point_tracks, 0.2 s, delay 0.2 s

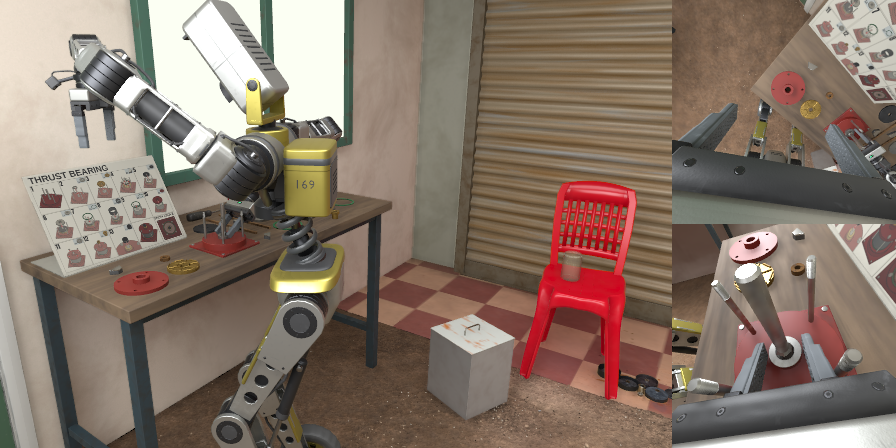R -358 26 1702, -48 76 -45, -81 -18 56, 43. L -576 -206 1282, 0 95 31, 11 -30 95, 110. Base. Camera 591, 0 -95 -31
0: (244.4, 203.4, 1.756)
1: (230.4, 232.9, 1.684)
2: (216.9, 229.1, 1.720)
10: (90.1, 87.0, 1.245)
11: (110.8, 134.2, 1.343)
12: (81.8, 142.3, 1.220)
base: (0.000, 0.000, 0.000)

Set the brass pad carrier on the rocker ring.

0: (242.5, 179.6, 1.730)
1: (228.8, 208.8, 1.659)
2: (215.0, 205.6, 1.694)
